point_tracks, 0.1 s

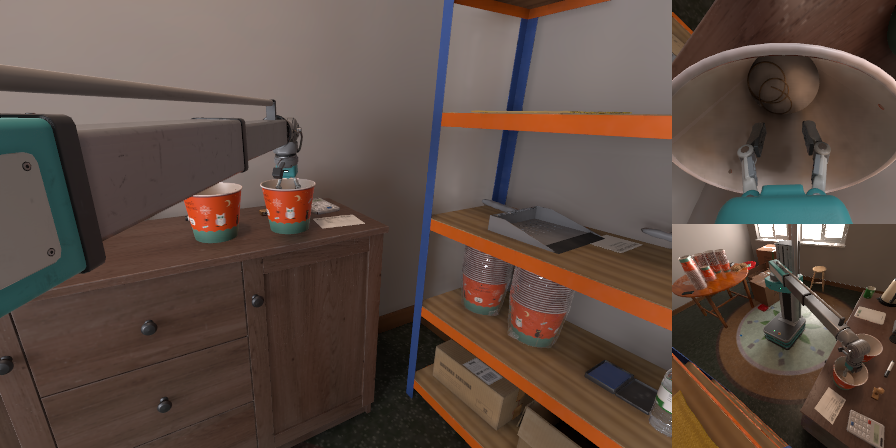R -143 -87 1019, 1 89 45, -100 -3 7, 40. Camera 347, 1 -95 -32
0: (285.1, 155.6, 0.965)
1: (297.8, 194.6, 1.017)
2: (278.2, 194.1, 1.022)

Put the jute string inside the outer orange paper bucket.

0: (284.7, 145.4, 0.956)
1: (297.5, 185.3, 1.008)
2: (277.7, 184.8, 1.012)
